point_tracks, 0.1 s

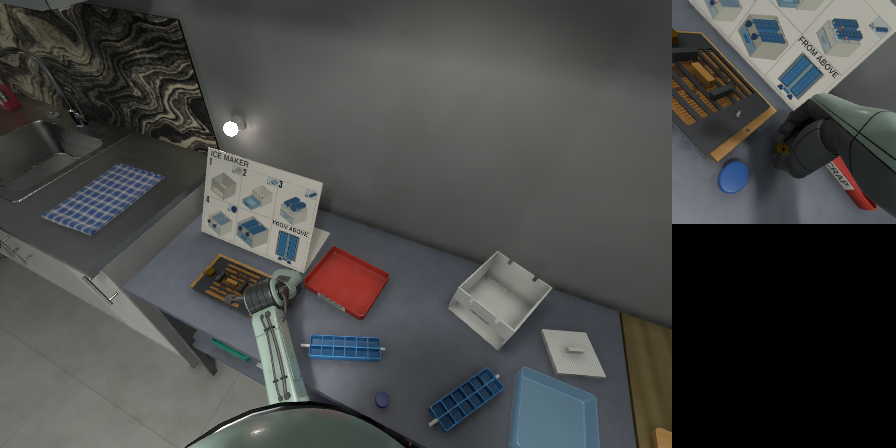R -153 227 957, 0 68 73, 19 -72 67, 17, tips 20 37 148, 30 72 149, 8 75 150, -13 51 68. Base. Head -18 47. Camera 881, 0 -68 -73
0: (278.3, 277.0, 0.870)
1: (281.5, 305.3, 0.945)
2: (285.3, 294.3, 0.970)
3: (0.020, 0.037, 0.148)
4: (0.030, 0.072, 0.149)
5: (0.008, 0.075, 0.150)
6: (-0.013, 0.051, 0.068)
base: (0.000, 0.000, 0.000)
head: (-0.314, 0.822)

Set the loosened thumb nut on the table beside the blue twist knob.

0: (278.4, 277.9, 0.872)
1: (282.3, 303.9, 0.952)
2: (284.7, 297.0, 0.968)
3: (0.020, 0.040, 0.148)
4: (0.030, 0.072, 0.150)
5: (0.008, 0.074, 0.150)
head: (-0.312, 0.822)
